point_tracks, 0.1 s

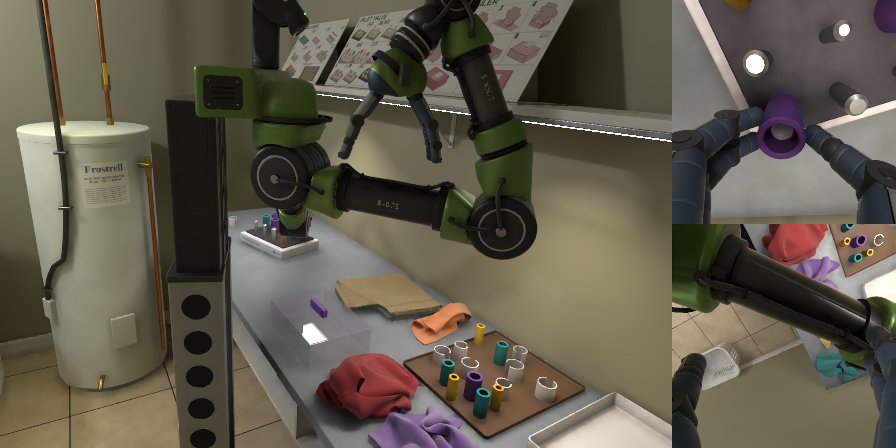R 88 -117 710, -6 95 32, 99 1 16, 126, tips 0 -75 146, 12 74 147, -12 74 147. L -144 0 1952, -5 95 31, -36 -31 88, 33, tips 0 25 145, 12 -25 147, -12 -25 147. Base. Camera 1590, 5 -95 -32
0: (397.0, 71.5, 0.672)
1: (344.7, 148.9, 0.699)
2: (432.9, 151.8, 0.722)
3: (0.000, -0.075, 0.146)
4: (0.012, 0.074, 0.147)
5: (-0.012, 0.074, 0.147)
10: (303.2, 196.8, 1.914)
11: (300.6, 221.3, 1.975)
12: (304.2, 225.0, 1.929)
13: (0.000, 0.025, 0.145)
14: (0.012, -0.025, 0.147)
15: (-0.012, -0.025, 0.147)
base: (0.000, 0.000, 0.000)

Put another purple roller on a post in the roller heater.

0: (397.0, 71.4, 0.672)
1: (344.8, 148.9, 0.699)
2: (432.9, 151.7, 0.722)
10: (305.0, 190.7, 1.896)
11: (302.2, 215.4, 1.959)
12: (306.1, 219.4, 1.908)
13: (0.000, 0.028, 0.144)
14: (0.012, -0.028, 0.146)
15: (-0.012, -0.028, 0.146)
